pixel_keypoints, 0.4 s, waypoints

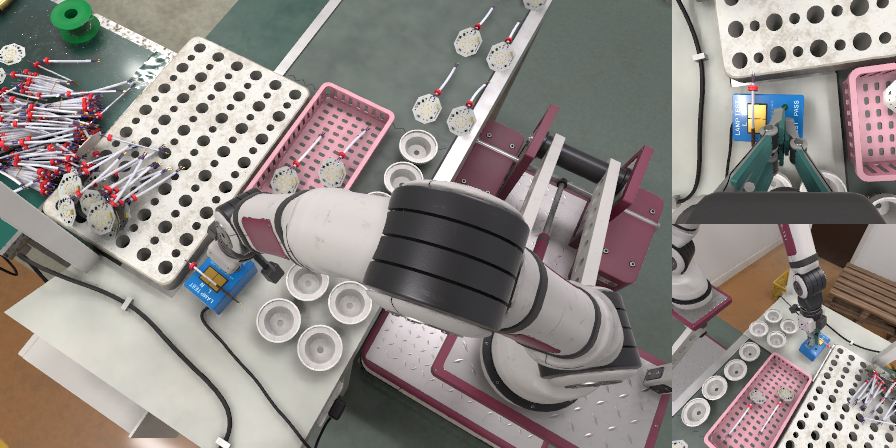R -186 59 883, -29 25 92, 60 -70 38, 0. Camera 1660, 0 -39 -92

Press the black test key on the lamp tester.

R403527504390555503398542503
